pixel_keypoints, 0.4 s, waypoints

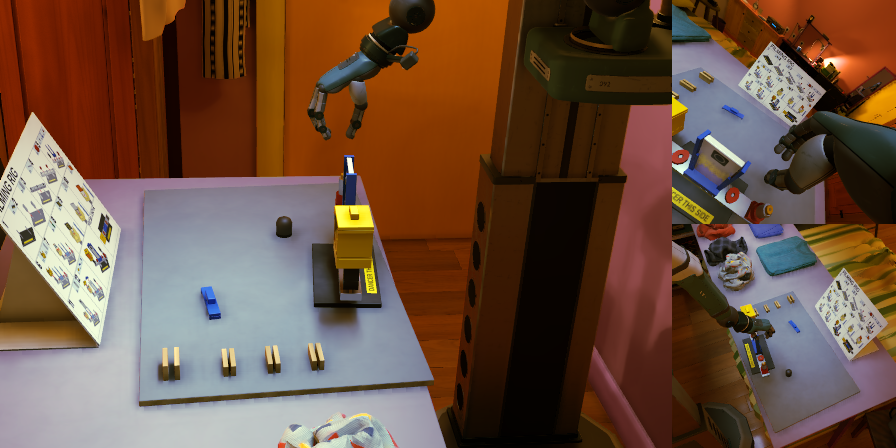R 4 -160 1663, -4 91 42, -100 -2 -5, 24, tips 15 27 124, 24 67 125, 7 66 125. Base. Camera 885, 4 -89 -46

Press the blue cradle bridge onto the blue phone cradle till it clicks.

R445342474458443477430444473t500498500i501500500m500502500 B500500500
